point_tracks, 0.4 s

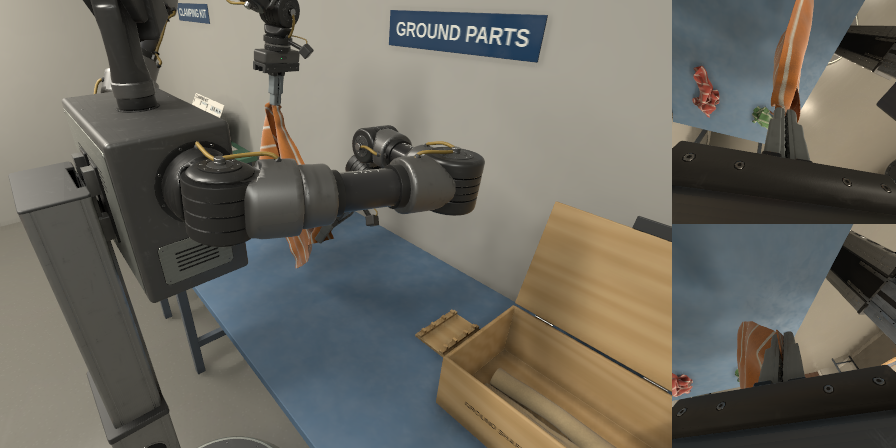R -37 33 1034, -50 73 46, -40 28 -87, 2. L -157 -321 1058, -12 86 50, -67 30 -67, 2. Base. Camera 803, -1 -87 -49
0: (345.0, 200.1, 0.978)
1: (322.4, 234.6, 1.044)
2: (318.6, 237.2, 1.024)
10: (276.5, 49.2, 0.998)
11: (271.0, 99.3, 1.050)
12: (277.5, 98.5, 1.065)
base: (0.000, 0.000, 0.000)

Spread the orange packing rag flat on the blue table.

0: (345.9, 183.3, 0.942)
1: (326.5, 222.9, 1.006)
2: (321.6, 225.1, 0.986)
10: (269.6, 54.0, 1.025)
11: (263.9, 102.7, 1.075)
12: (268.4, 101.7, 1.091)
